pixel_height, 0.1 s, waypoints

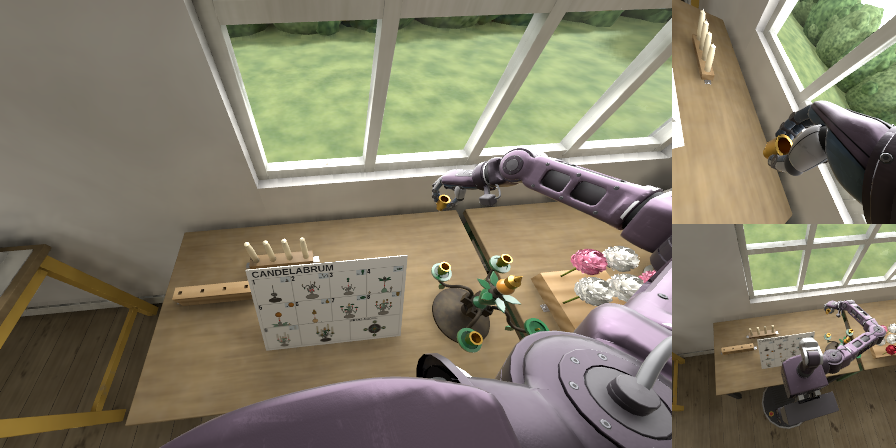R 288 496 421, 0 100 0, -68 0 73, 23, tips 12 21 105, 20 56 105, 5 56 105, -8 36 47, -18 35 43. Base. Camera 831, 0 82 57, 100 0 0

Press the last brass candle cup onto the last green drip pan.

R442200336500500500486t501511498i499495499m500495498r500499501l501498501 B502509428
